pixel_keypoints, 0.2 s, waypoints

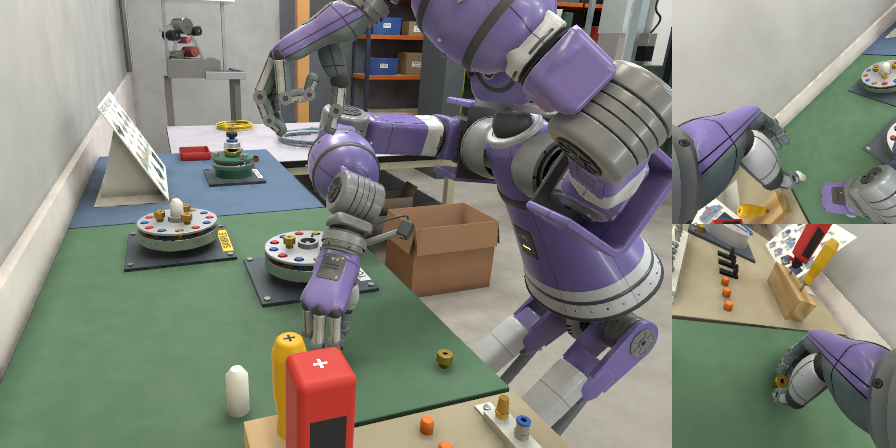R -2 178 721, -2 94 34, -38 31 -87, 17, tips 15 28 124, 24 61 125, 6 60 126, -10 40 66. L -37 -122 608, -2 94 34, 99 -2 10, 44, tips 15 -17 124, 24 -77 126, 6 -76 125, -10 -40 66. Base. Camera 436, 2 -94 -34

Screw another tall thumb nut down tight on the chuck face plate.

R500571500501679490495690510t502514496i499495498m500493497r500500497 L468188500497348500440348500t500500500m500500500r500500500 B500500500
